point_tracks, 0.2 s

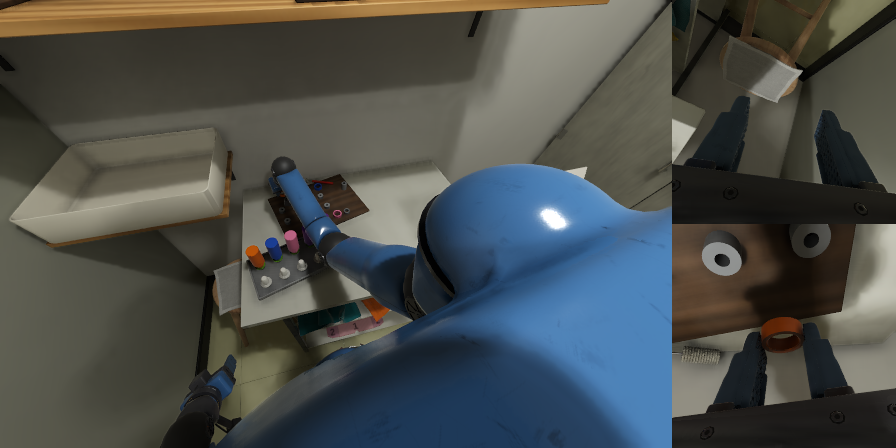R -221 -137 926, -24 18 95, -89 36 -29, 34. L -312 393 602, -25 9 96, -78 57 -26, 58. Base. Head -38 52. Camera 1512, 0 -61 -79
0: (282.1, 179.3, 0.811)
1: (287.7, 187.8, 0.934)
2: (275.3, 191.9, 0.918)
10: (205.3, 398.9, 0.486)
11: (205.5, 380.1, 0.592)
12: (232.1, 358.8, 0.612)
base: (0.000, 0.000, 0.000)
head: (-0.669, 0.913)

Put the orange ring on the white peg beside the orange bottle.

0: (281.6, 180.7, 0.767)
1: (285.7, 189.9, 0.888)
2: (274.1, 193.8, 0.873)
10: (205.3, 399.2, 0.486)
11: (205.4, 380.3, 0.591)
12: (232.1, 358.9, 0.611)
